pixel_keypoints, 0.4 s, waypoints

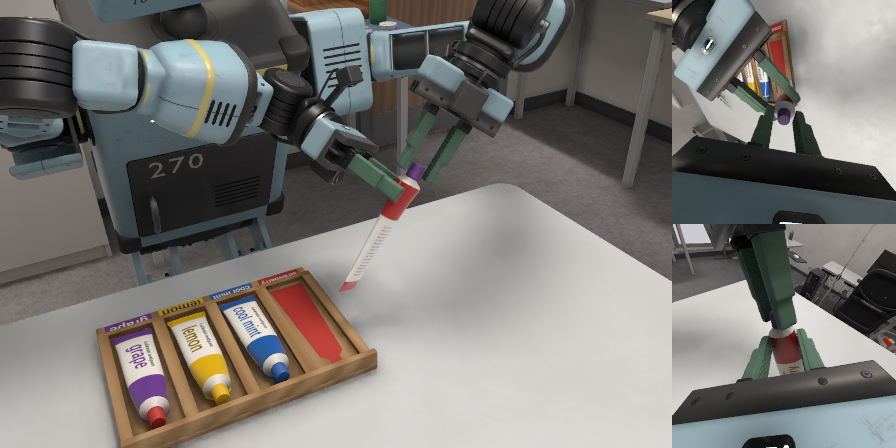R 78 -41 787, 73 60 -33, -41 0 -91, 36. L 101 -71 776, -49 84 22, 87 44 23, 27. Base. Camera 553, -5 -86 -51

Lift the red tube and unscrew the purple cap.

R491370500567450496555448503 L631284500590422497570407503 B500500500
